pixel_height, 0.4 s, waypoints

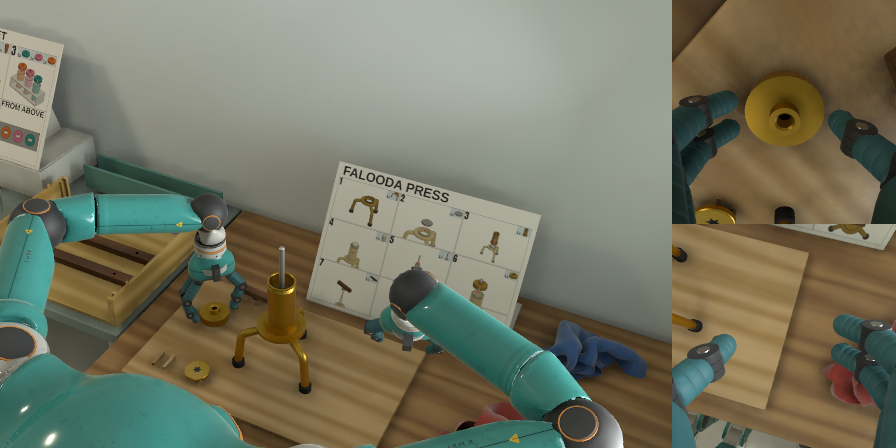R 154 945 970, 6 86 51, 99 0 -11, 70, tips 0 -44 146, 12 43 147, -12 43 147. L -199 1122 1225, 0 100 -1, 93 0 38, 65, tips 0 41 145, 12 -41 147, -12 -41 147. Base. Camera 1160, 2 59 80, 100 -4 0

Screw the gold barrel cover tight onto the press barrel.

R405338216500500500501t500499500i500500500m500500500 L213311025500500500487t500494501i500507500m500507500 B500500500
